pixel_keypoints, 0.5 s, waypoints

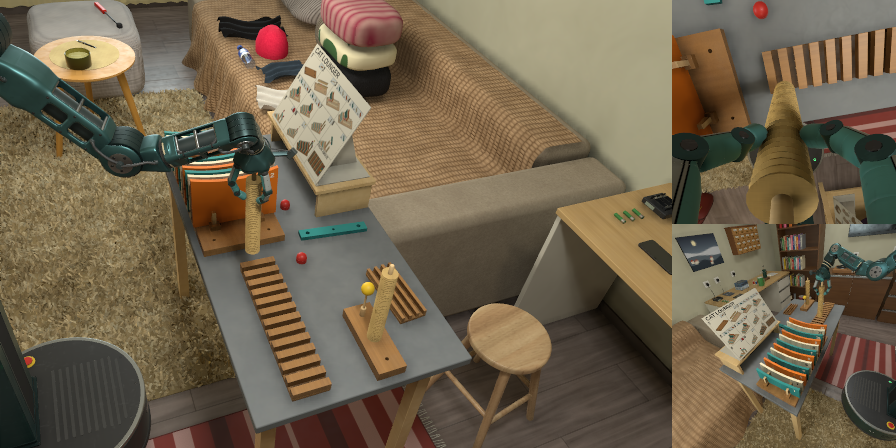R -207 -76 1478, -10 74 67, -30 62 -73, 32, tips 0 -25 151, 21 12 151, -21 12 151. Base. Camera 2014, 11 -74 -66

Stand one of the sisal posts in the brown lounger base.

R394370532394421526393435534t500524488i472484482m529483482 B500500500
